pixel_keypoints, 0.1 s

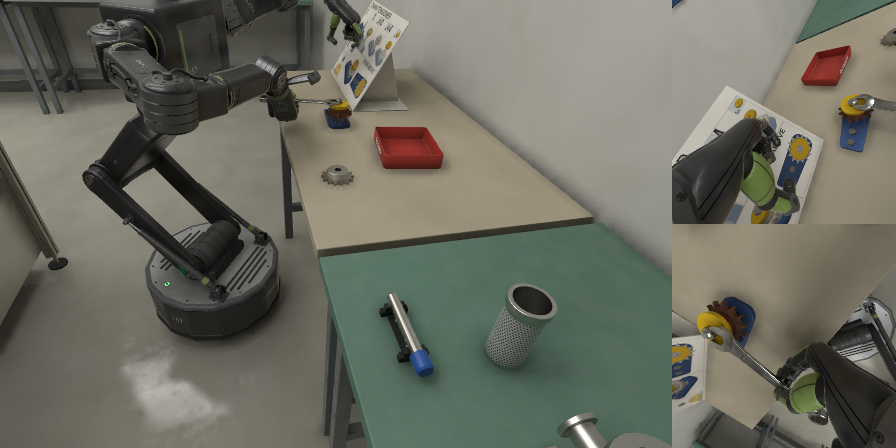R -126 -360 1111, 4 -50 86, 6 86 50, 1, tips 15 38 124, 24 55 126, 6 54 125, -10 43 56, -22 42 51. L 25 -559 1205, -5 79 61, -87 -34 36, 32, tips 15 -14 108, 15 -80 109, 6 -44 74, -10 -41 65, -21 -39 59. Base. Camera 1325, 4 -79 -61

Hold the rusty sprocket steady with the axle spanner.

R451330500457311502458318498t500512496i498489496m499496497r500499500l501500500 L509171500501234498513238501t500500500i500500500m500500499r500500500l500500500 B500500500
